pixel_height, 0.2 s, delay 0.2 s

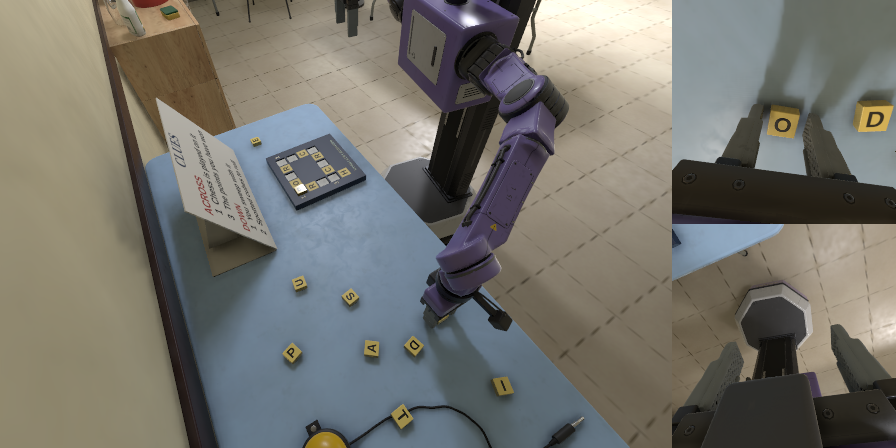R 9 426 1070, 0 100 0, -33 0 94, 94. L 180 655 252, 0 100 0, -85 0 -52, 43. Base. Camera 673, -4 80 60, 100 5 0

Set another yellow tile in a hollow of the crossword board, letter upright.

R345024247 L439312018500500500458
